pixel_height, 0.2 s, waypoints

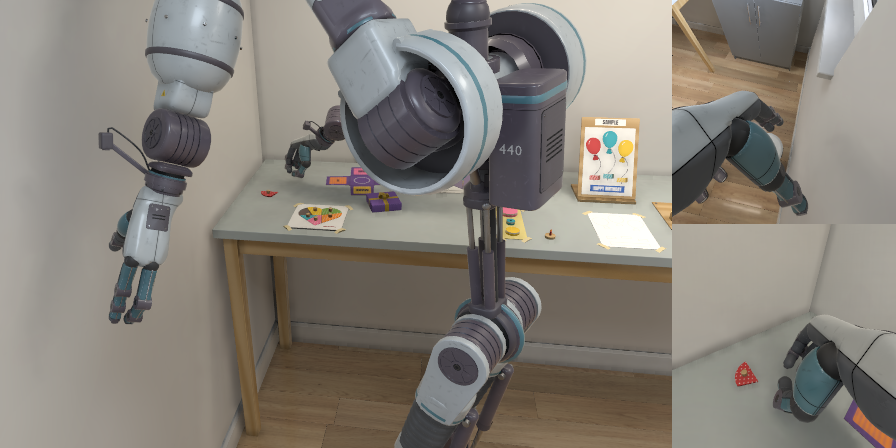R -159 736 1803, -39 90 -19, -44 0 90, 6, tips 24 39 133, 27 77 135, 9 54 93. L -368 516 832, -57 80 21, -27 -42 87, 119, tips 21 14 152, 30 -130 154, 6 -130 154. Base. Camera 788, -1 45 89, 100 2 0

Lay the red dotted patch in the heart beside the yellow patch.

R289175051500500500500t501500500i500500500m500500500 L118276272 B500500500
